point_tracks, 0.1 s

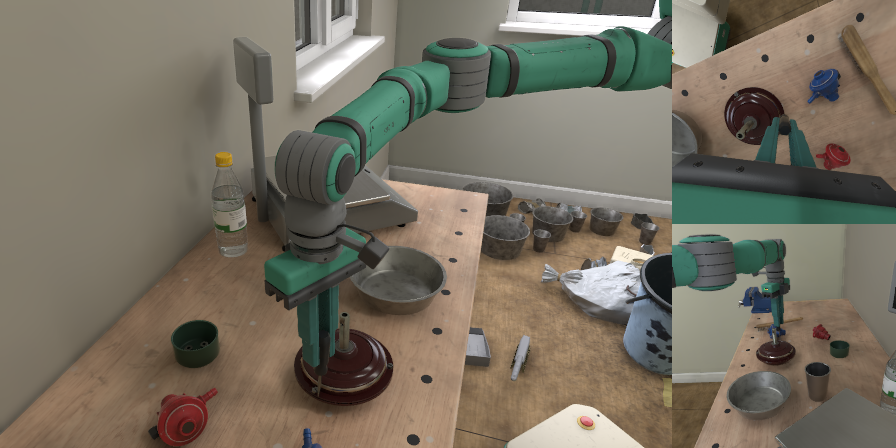R -24 173 722, 0 87 50, -73 34 -59, 17. Camera 637, 1 -87 -50
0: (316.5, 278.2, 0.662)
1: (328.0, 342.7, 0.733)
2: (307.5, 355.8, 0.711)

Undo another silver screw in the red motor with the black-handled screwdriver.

0: (317.0, 276.6, 0.665)
1: (321.9, 340.7, 0.736)
2: (314.4, 354.3, 0.713)
